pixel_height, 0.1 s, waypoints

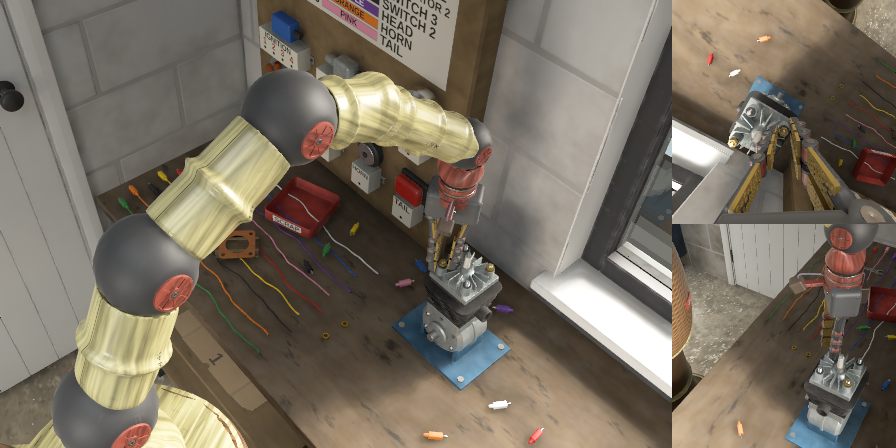R 216 1047 896, 0 100 1, -96 0 27, 20. Base. Camera 1306, 1 73 68, 100 -2 0

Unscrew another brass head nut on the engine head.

R443256259500557500500 B501501500
